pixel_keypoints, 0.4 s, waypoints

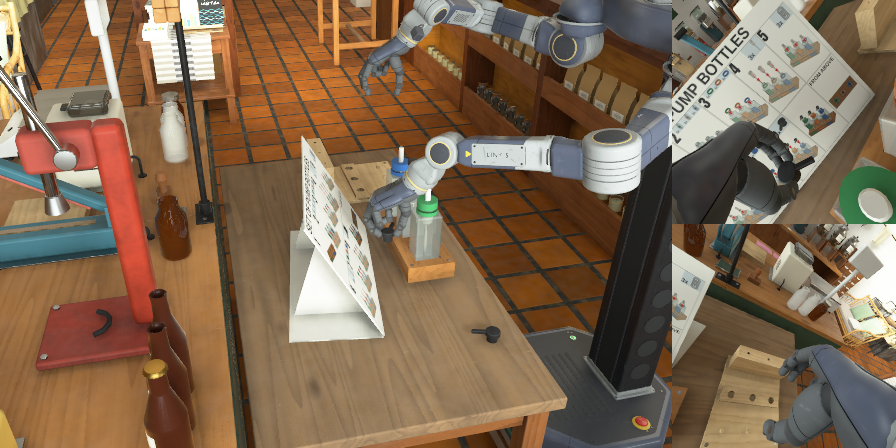R 120 -347 1652, 2 85 52, -99 -6 14, 59, tips 15 10 125, 24 84 125, 6 84 125, -10 40 66, -21 39 59. L 113 14 1384, 2 86 51, 96 12 -24, 22, tips 15 -28 124, 23 -65 125, 6 -66 125, -10 -42 56, -22 -41 51. Base. Camera 861, -2 -85 -52

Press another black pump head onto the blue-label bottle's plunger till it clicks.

R546230500562300500529298500t499499499i500500500m500501500r500500500l501500499 L545367545548443541538438544t501486496i499506498m500506497r500500500l501501501 B500500500
